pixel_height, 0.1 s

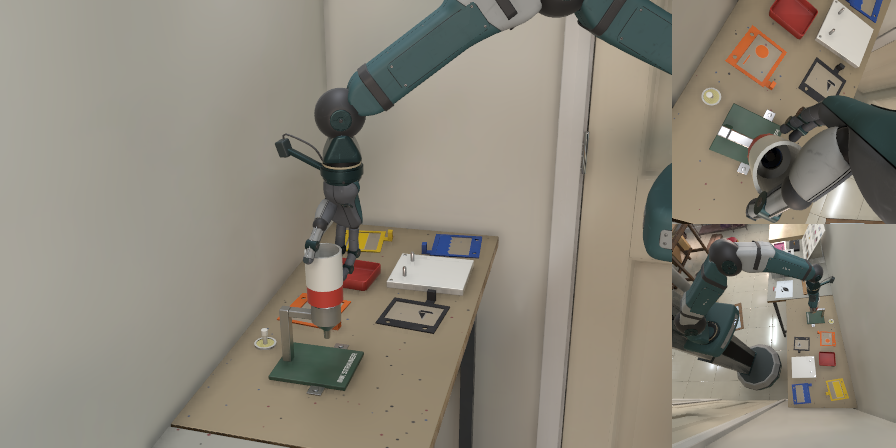R -38 553 1156, -33 80 -50, 43 60 67, 84, tips 15 -3 124, 24 97 126, 7 96 125. Camera 743, -1 39 92, 100 4 0

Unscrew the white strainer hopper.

R324264189500536499499t500501500i500498500m500500501
